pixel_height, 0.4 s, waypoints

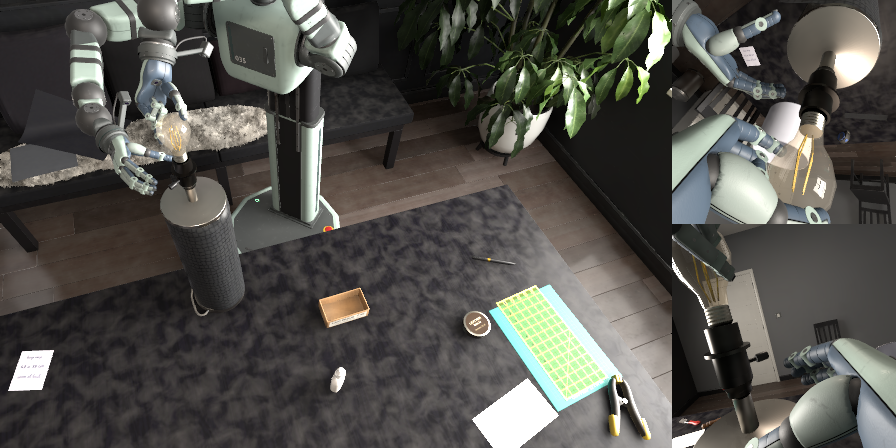R -316 726 649, 93 34 -16, -6 -27 -96, 81, tips 13 -11 103, 17 89 104, 3 90 105, -10 90 102. L -257 583 626, 47 26 -84, 66 -74 14, 38, tips 14 -6 105, 12 -75 105, 5 -38 53, -8 -36 47. Camera 1200, 5 81 59, 100 -7 0

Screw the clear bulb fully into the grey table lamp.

R159169474t500500500i500501500m500500500r500500500 L172130606500500500486t501487500i501512500m500500500r500500500
